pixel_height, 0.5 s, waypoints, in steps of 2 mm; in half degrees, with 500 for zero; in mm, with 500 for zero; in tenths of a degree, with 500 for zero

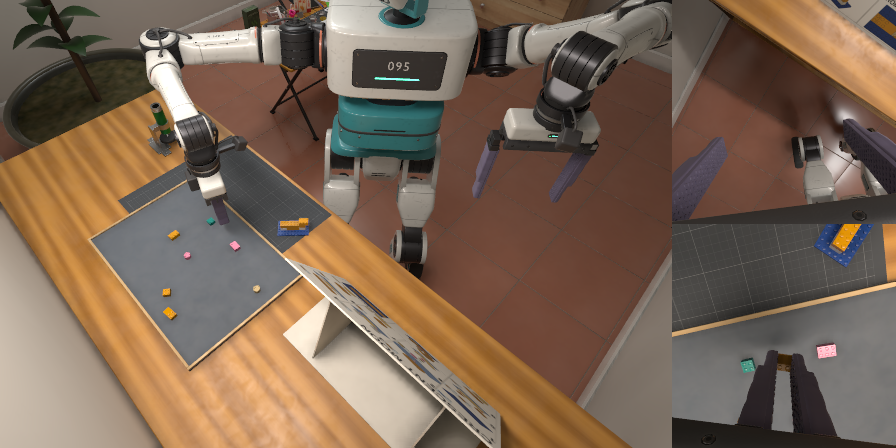R -279 794 624, -1 100 0, 40 0 -92, 15. L 327 567 502, 0 100 0, -100 0 7, 128. Base. Camera 1665, 0 80 60, 100 0 0

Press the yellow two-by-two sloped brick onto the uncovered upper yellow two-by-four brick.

R269212436500535498485 L515190549 B500500500
